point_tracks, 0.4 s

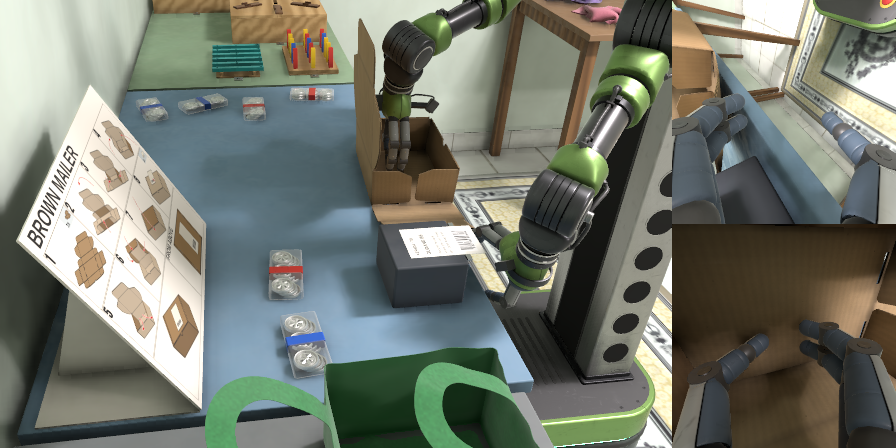R 115 -128 1299, -3 96 26, 15 26 -95, 30, tips 0 -24 145, 12 23 147, -12 23 147. L 246 71 1069, -31 14 94, 23 97 -7, 77, tips 0 48 145, 12 -47 147, -12 -46 147. Base. Camera 1416, 2 -84 -54
0: (395.0, 100.2, 1.267)
1: (388.6, 158.1, 1.322)
2: (394.5, 162.3, 1.275)
3: (0.000, -0.024, 0.145)
4: (0.012, 0.023, 0.147)
5: (-0.012, 0.023, 0.147)
10: (524.7, 259.5, 0.957)
11: (489.5, 294.1, 1.066)
12: (475.1, 237.4, 1.073)
13: (0.000, 0.048, 0.145)
14: (0.012, -0.047, 0.147)
15: (-0.012, -0.046, 0.147)
base: (0.000, 0.000, 0.000)

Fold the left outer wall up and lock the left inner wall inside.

0: (395.3, 103.8, 1.272)
1: (389.0, 161.5, 1.328)
2: (395.6, 165.9, 1.275)
3: (0.000, -0.030, 0.147)
4: (0.012, 0.024, 0.146)
5: (-0.012, 0.023, 0.146)
10: (521.2, 210.2, 0.944)
11: (486.0, 251.6, 1.053)
12: (468.3, 194.3, 1.058)
15: (-0.012, -0.047, 0.147)
